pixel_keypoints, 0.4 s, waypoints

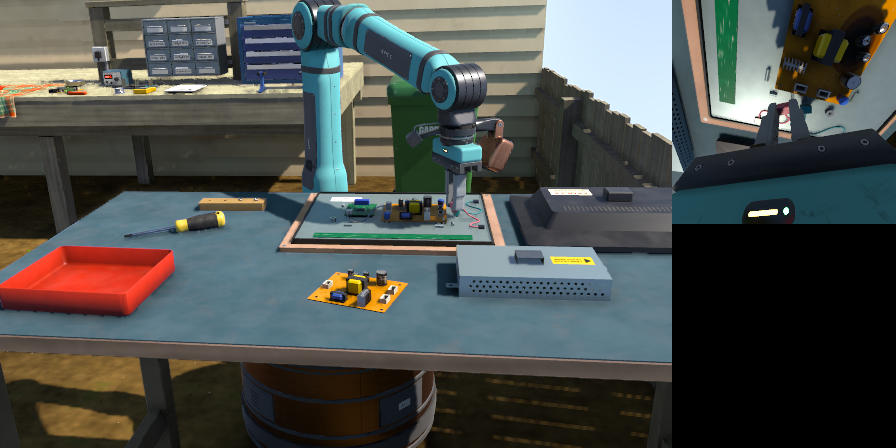R 234 -43 1258, 3 94 34, -33 -31 89, 16. Base. Camera 1296, -4 -94 -33

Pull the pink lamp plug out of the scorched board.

R625392497626483504619479492 B500500500
